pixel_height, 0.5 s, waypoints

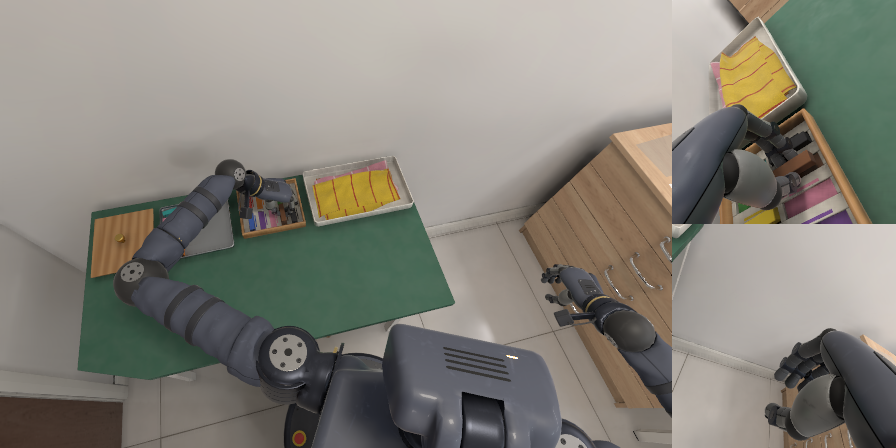R 552 813 268, 1 99 17, 5 -17 98, 25, tips 15 27 125, 21 67 125, 4 67 125, -12 67 121, -28 69 109. L -126 892 517, 0 100 0, -97 0 -25, 10, tips 15 -34 124, 24 -59 125, 6 -59 125, -10 -42 56, -22 -42 51. Base. Camera 924, 3 88 47, 100 -3 0

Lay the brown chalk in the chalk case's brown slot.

R548287112500501500501t500499499i500500500m500500500r500500500l500500500 L281212030500500500490t501489496i499504499m499505498r500501501l500500500 B500500500
